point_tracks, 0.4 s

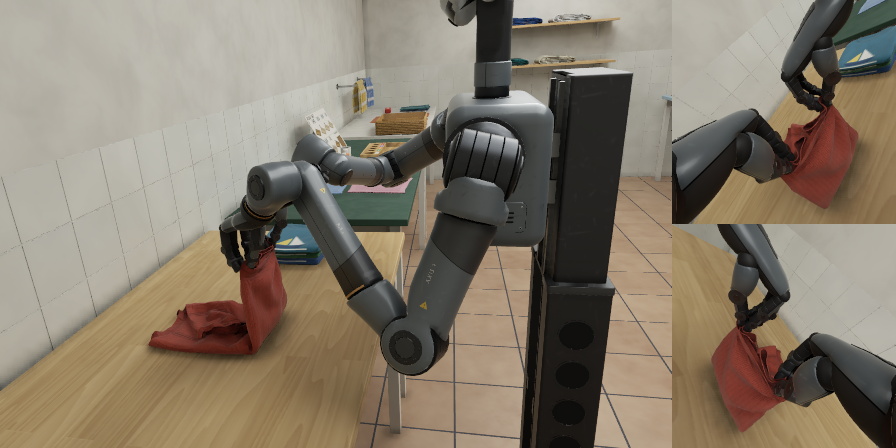R -150 40 1104, -3 96 29, -95 6 -31, 0, tips 17 40 124, 24 55 124, 6 54 126, -13 47 121. L -176 76 994, -1 92 39, 73 28 -62, 0, tips 14 -40 124, 24 -49 124, 6 -53 126, -13 -47 121. Base. Camera 586, -7 -94 -33
0: (267.5, 188.7, 1.069)
1: (272.2, 240.8, 1.107)
2: (263.4, 241.4, 1.101)
3: (0.017, 0.040, 0.124)
4: (0.024, 0.055, 0.124)
5: (0.006, 0.054, 0.126)
6: (-0.013, 0.047, 0.121)
10: (244.2, 205.1, 0.946)
11: (250.8, 262.4, 0.988)
12: (244.6, 259.2, 1.000)
13: (0.014, -0.040, 0.124)
14: (0.024, -0.049, 0.124)
15: (0.006, -0.053, 0.126)
16: (-0.013, -0.047, 0.121)
base: (0.000, 0.000, 0.000)

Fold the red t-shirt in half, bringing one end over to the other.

0: (264.5, 190.4, 1.072)
1: (269.8, 242.2, 1.110)
2: (260.9, 242.9, 1.104)
3: (0.022, 0.076, 0.104)
4: (0.022, 0.035, 0.115)
5: (0.006, 0.040, 0.118)
6: (-0.012, 0.048, 0.120)
10: (240.9, 206.9, 0.949)
11: (248.1, 264.0, 0.990)
12: (241.9, 260.8, 1.003)
13: (0.022, -0.076, 0.105)
14: (0.022, -0.028, 0.114)
15: (0.006, -0.040, 0.119)
16: (-0.012, -0.047, 0.121)
base: (0.082, 0.000, -0.002)
